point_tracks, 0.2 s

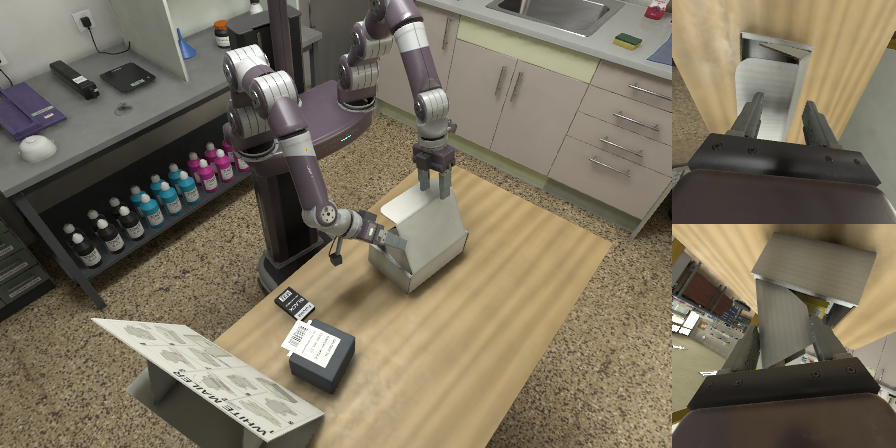R 138 44 1099, 78 30 55, -54 -13 83, 69. L 252 -89 1115, 16 80 58, 62 38 -69, 55. Base. Camera 993, -1 -67 -74
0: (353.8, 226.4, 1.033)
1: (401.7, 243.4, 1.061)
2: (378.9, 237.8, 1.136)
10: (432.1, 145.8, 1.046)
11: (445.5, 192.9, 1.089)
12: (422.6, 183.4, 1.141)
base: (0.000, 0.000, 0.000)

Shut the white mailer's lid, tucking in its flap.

0: (353.7, 226.6, 1.031)
1: (400.6, 243.8, 1.063)
2: (379.3, 237.9, 1.132)
10: (435.0, 156.8, 1.057)
11: (443.8, 201.3, 1.112)
12: (426.3, 192.8, 1.151)
base: (0.000, 0.000, 0.001)
